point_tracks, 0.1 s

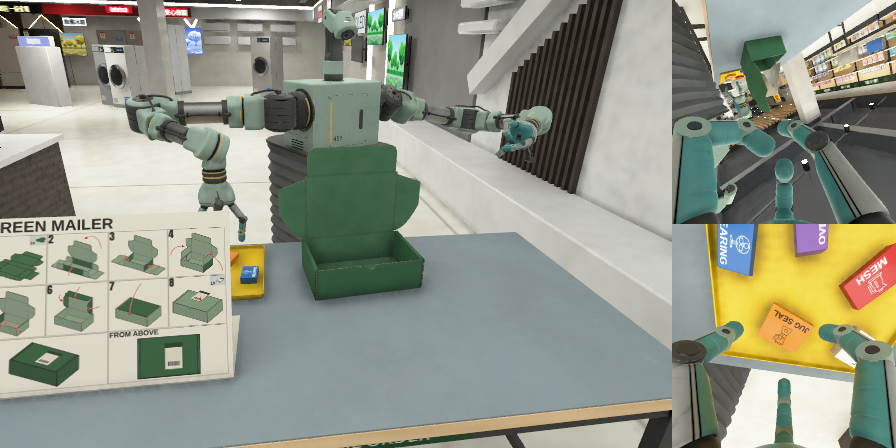R -308 28 1134, -1 92 38, -98 -9 18, 93, tips 0 -59 147, 45 26 147, -46 27 147. L 518 -234 1296, -68 48 -56, 73 41 -54, 9, tips 0 0 147, 16 -10 108, -17 -9 108. Base. Camera 553, 2 -92 -39
0: (215.1, 190.7, 1.089)
1: (239.4, 235.6, 1.124)
2: (199.8, 231.7, 1.144)
3: (0.000, -0.059, 0.147)
4: (0.045, 0.026, 0.147)
5: (-0.046, 0.027, 0.147)
10: (522.2, 132.2, 1.363)
11: (509.7, 147.8, 1.288)
12: (500.6, 144.7, 1.304)
13: (0.000, 0.000, 0.147)
14: (0.016, -0.010, 0.108)
15: (-0.017, -0.009, 0.108)
base: (0.000, 0.000, 0.000)

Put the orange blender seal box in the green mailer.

0: (215.2, 191.0, 1.088)
1: (240.2, 235.9, 1.123)
2: (199.1, 231.9, 1.144)
3: (0.000, -0.056, 0.147)
4: (0.049, 0.028, 0.146)
5: (-0.049, 0.028, 0.147)
10: (522.6, 132.4, 1.362)
11: (510.1, 148.1, 1.287)
12: (500.9, 145.1, 1.303)
15: (-0.016, -0.010, 0.108)
